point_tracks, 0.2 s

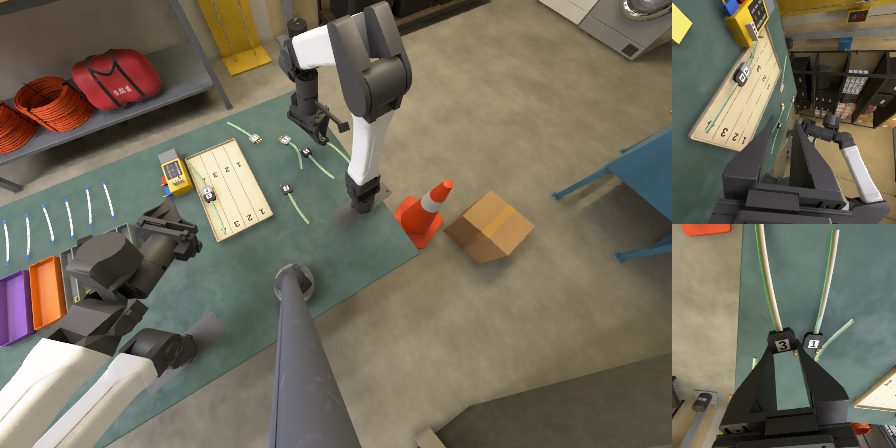R -48 -276 716, -7 34 94, -55 77 -32, 31. L -375 -36 503, 8 -72 69, 26 -66 -71, 27. Camera 619, 0 -36 -93
0: (320.0, 105.5, 0.603)
1: (324.4, 131.6, 0.724)
2: (315.3, 142.0, 0.708)
10: (130.1, 249.8, 0.420)
11: (165.2, 199.4, 0.486)
12: (170.9, 214.3, 0.520)

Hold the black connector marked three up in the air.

0: (311.9, 97.8, 0.577)
1: (315.4, 128.7, 0.695)
2: (307.5, 136.8, 0.679)
10: (153.8, 231.0, 0.434)
11: (186.7, 184.5, 0.500)
12: (191.2, 199.8, 0.534)
